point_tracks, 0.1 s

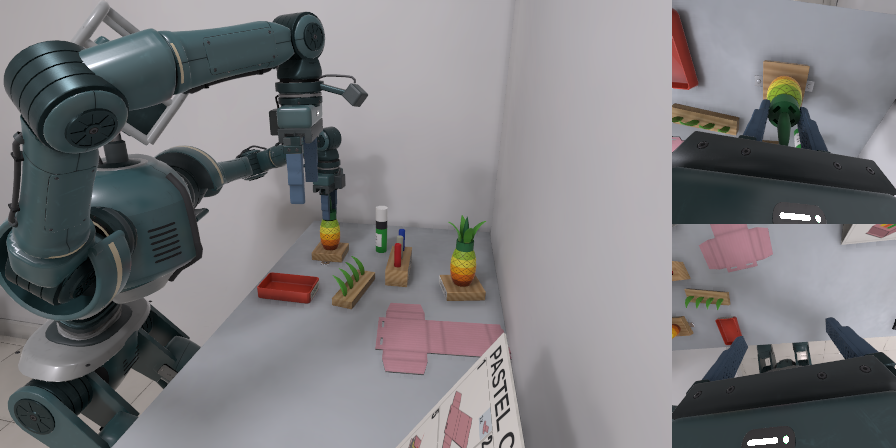R -48 -62 669, 3 93 35, -11 36 -93, 110. L -18 -32 1227, 3 94 35, 38 -33 86, 39. Base. Camera 535, -3 -94 -35
0: (299.7, 103.1, 0.627)
1: (311.0, 172.7, 0.729)
2: (295.9, 195.4, 0.609)
10: (327.2, 170.5, 1.185)
11: (332.7, 208.7, 1.252)
12: (324.6, 215.1, 1.201)
base: (0.000, 0.000, 0.000)

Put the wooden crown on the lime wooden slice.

0: (299.3, 103.2, 0.627)
1: (310.7, 172.8, 0.729)
2: (295.6, 195.6, 0.609)
10: (327.0, 169.0, 1.184)
11: (333.4, 206.4, 1.258)
12: (323.6, 214.3, 1.197)
